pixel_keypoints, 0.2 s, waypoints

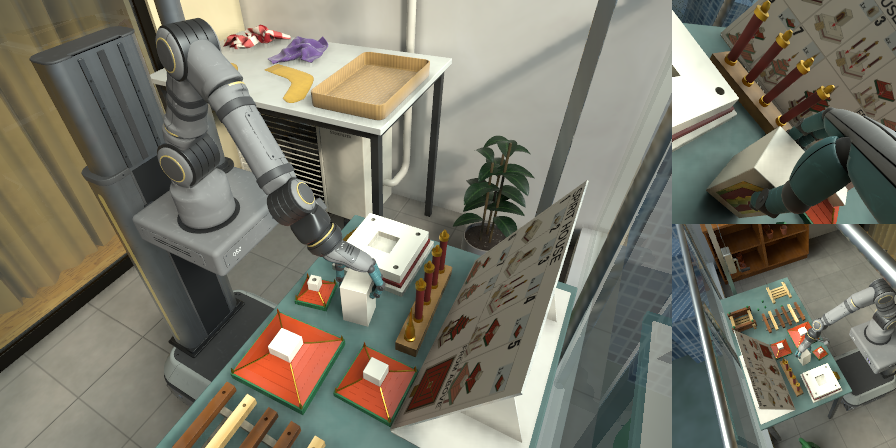R 43 117 814, 8 75 66, 93 19 -32, 48, tips 13 7 105, 18 67 105, 3 68 105. Camera 708, -8 -75 -66

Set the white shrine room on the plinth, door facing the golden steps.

R519516491509581489536592495t500511499i500492499m500497499
